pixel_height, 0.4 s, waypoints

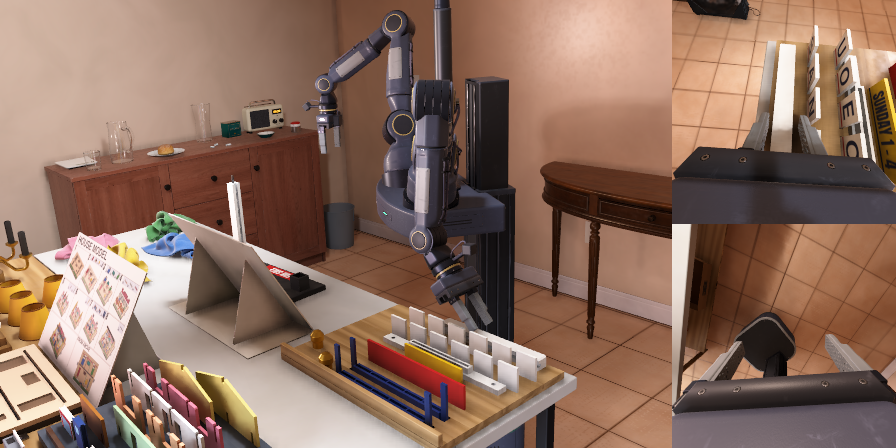R -48 440 2384, 0 100 0, 40 0 92, 110. L 274 668 1366, 42 74 -52, -78 0 -62, 40. Base. Camera 737, -2 29 96, 100 7 0

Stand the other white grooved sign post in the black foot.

R330146297500500500500 L478333039500502500500 B500500500
